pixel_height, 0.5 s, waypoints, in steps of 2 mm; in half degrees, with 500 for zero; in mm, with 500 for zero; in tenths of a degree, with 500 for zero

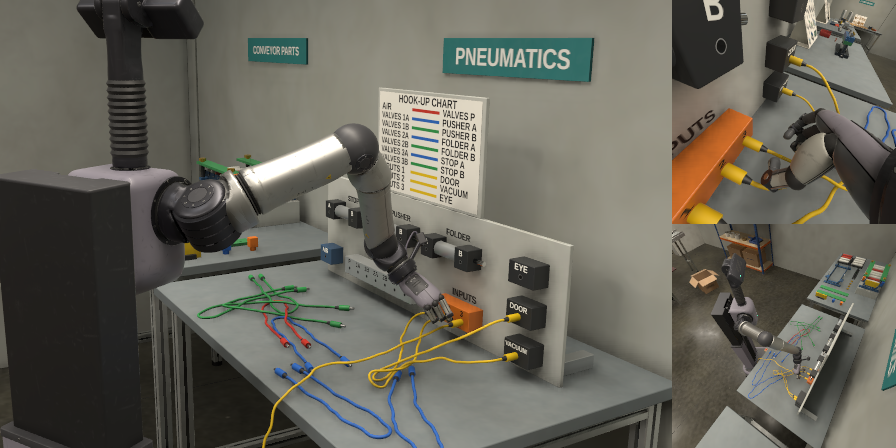R 227 558 1540, 45 83 33, 44 12 -89, 20, tips 14 16 91, 14 60 91, 5 37 63, -8 34 57. Base. Camera 1488, 0 23 97, 100 -1 0

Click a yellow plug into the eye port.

R414308476497539505497t501503501i500500500m500500500r500500500 B500500500
